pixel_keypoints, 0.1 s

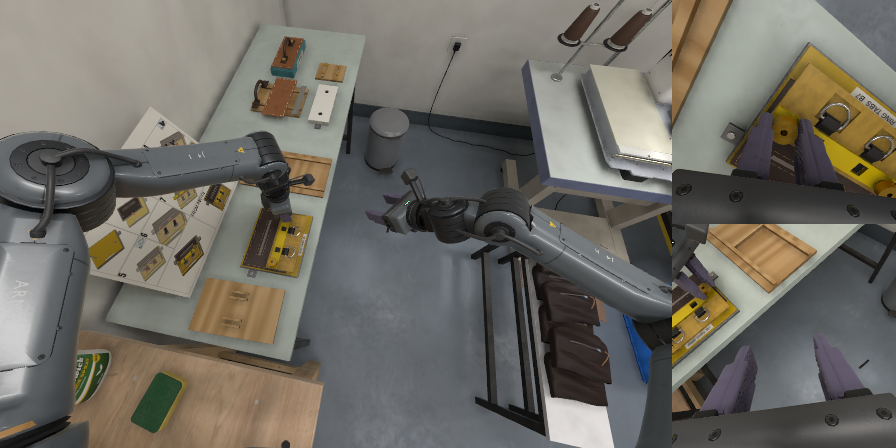R 112 -44 645, -49 -18 85, 72 -63 28, 58. L -152 -31 764, 0 40 91, 24 89 -39, 25. Base. Camera 1552, 0 -41 -91

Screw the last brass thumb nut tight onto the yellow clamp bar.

R578483500 L441453500449487507450479494 B500500500
